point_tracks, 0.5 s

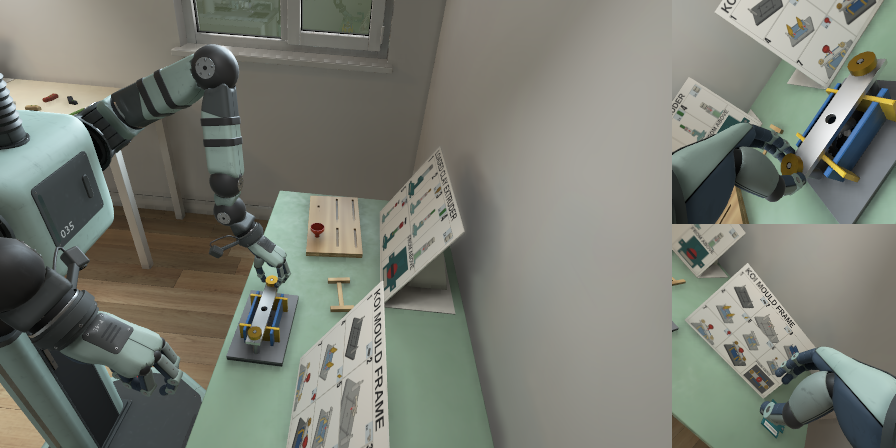R -231 190 497, -5 80 60, 99 10 -6, 34, tips 12 16 104, 20 63 105, 5 63 105, -8 34 55. L -156 136 985, -6 80 60, -97 -20 16, 22, tips 14 -21 104, 20 -55 105, 5 -56 105, -8 -35 47. Base. Camera 792, 6 -80 -60
0: (119.9, 313.7, 0.425)
1: (125.2, 375.8, 0.499)
2: (168.1, 381.2, 0.496)
3: (0.012, 0.016, 0.104)
4: (0.020, 0.063, 0.105)
5: (0.005, 0.063, 0.105)
6: (-0.008, 0.034, 0.055)
10: (268.6, 241.0, 0.913)
11: (262.4, 277.2, 0.988)
12: (278.7, 281.0, 0.982)
13: (0.014, -0.021, 0.104)
14: (0.020, -0.055, 0.105)
15: (0.005, -0.056, 0.105)
16: (-0.008, -0.035, 0.047)
base: (0.000, 0.000, 0.000)

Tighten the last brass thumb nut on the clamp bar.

0: (120.3, 313.0, 0.426)
1: (125.3, 375.4, 0.499)
2: (168.4, 380.8, 0.496)
4: (0.020, 0.062, 0.105)
6: (-0.008, 0.034, 0.056)
10: (268.8, 240.4, 0.914)
11: (269.1, 274.8, 0.996)
12: (272.5, 282.2, 0.977)
13: (0.013, -0.034, 0.101)
14: (0.019, -0.049, 0.104)
15: (0.005, -0.048, 0.103)
